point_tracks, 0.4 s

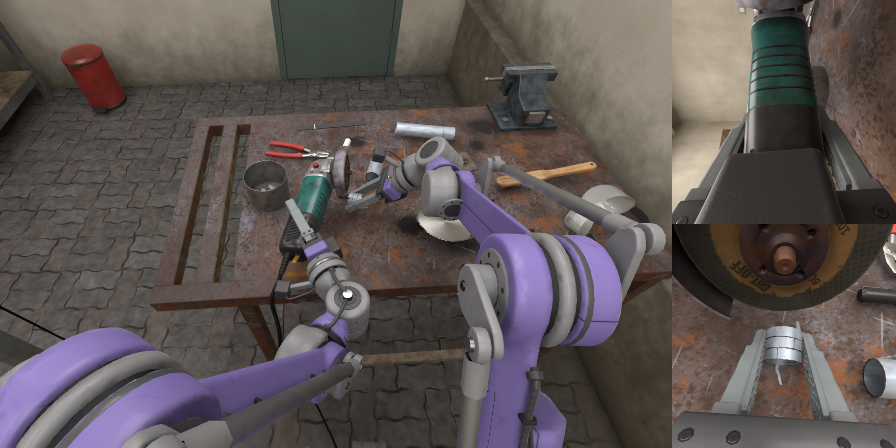R 42 -56 850, -67 28 69, 28 -76 59, 35. L -80 -14 713, -41 -63 66, 21 64 74, 59. Camera 665, 0 -60 -80
0: (391.1, 181.6, 0.768)
1: (349.4, 208.2, 0.834)
2: (355.1, 191.7, 0.866)
10: (318.3, 257.2, 0.634)
11: (301.0, 228.2, 0.742)
12: (289.7, 202.6, 0.684)

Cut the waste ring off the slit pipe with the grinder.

0: (390.7, 182.5, 0.769)
1: (351.0, 203.4, 0.846)
2: (353.0, 197.5, 0.858)
10: (311.3, 255.7, 0.623)
11: (303.8, 230.2, 0.738)
12: (285.0, 208.5, 0.694)
